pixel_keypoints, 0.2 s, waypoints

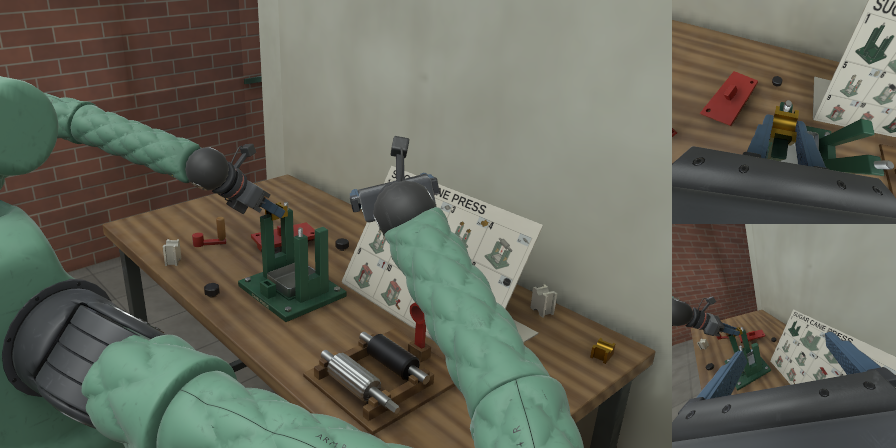R 93 -62 1102, -2 -22 98, 97 -23 -3, 110. L -142 -34 1485, 60 39 70, 62 34 -71, 31. Base. Camera 784, 0 -91 -42

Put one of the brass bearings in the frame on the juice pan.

R561464500516458500590432500 L401448502440483509435478495 B500500500
